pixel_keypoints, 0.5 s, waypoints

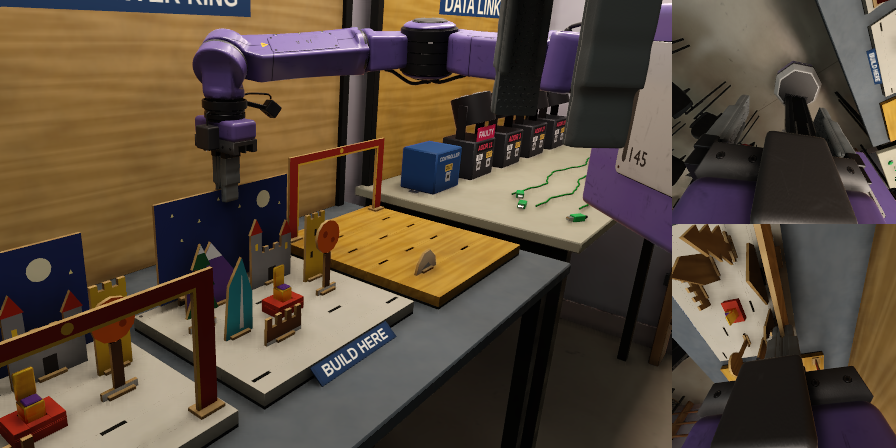R -179 -51 947, -4 94 33, -77 -24 59, 4. L 123 -67 330, -4 94 33, -9 -33 94, 94. Base. Camera 1283, 4 -94 -33

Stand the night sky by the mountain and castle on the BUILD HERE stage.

R390361506395470508387467505 L749076501 B500500500
